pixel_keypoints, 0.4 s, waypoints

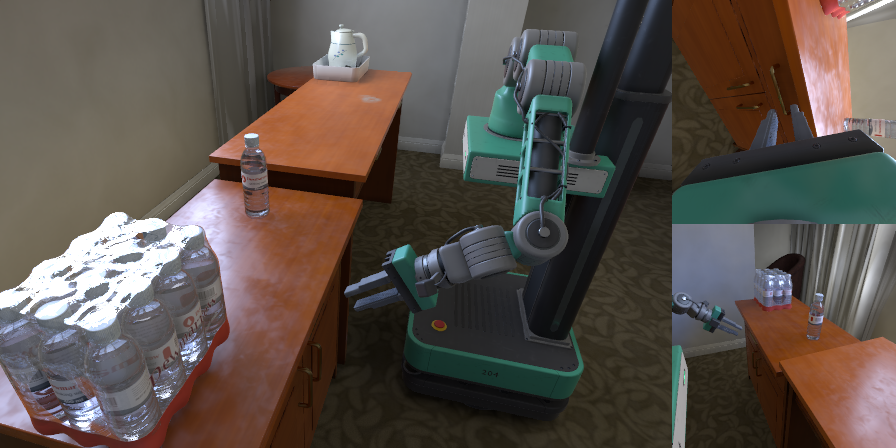R 40 142 816, -79 36 50, -53 -81 -25, 24. Camera 1228, 3 -85 -52

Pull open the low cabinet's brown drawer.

R575598500525637495513612491
